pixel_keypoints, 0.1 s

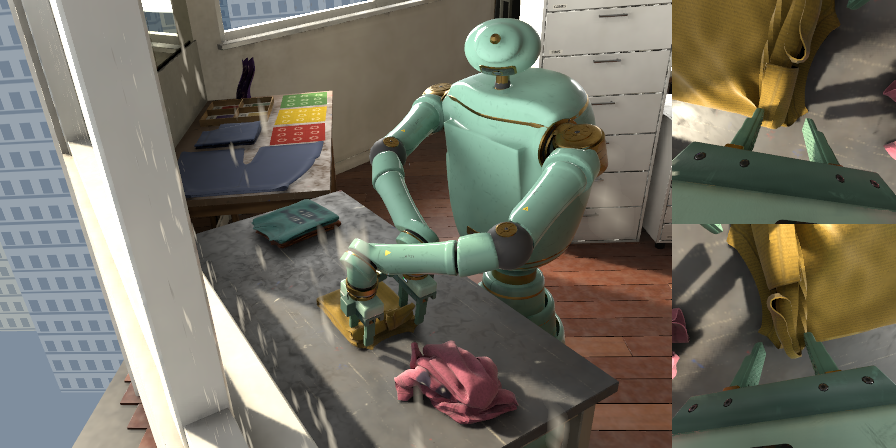R 177 203 1373, 1 81 59, -48 -52 71, 55. L 57 243 1322, 1 81 59, 47 51 -72, 55. Base. Camera 1676, -8 -88 -47

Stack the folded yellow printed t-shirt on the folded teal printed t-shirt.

R576560496584635492566607494 L524590495533667491517637493 B500500500
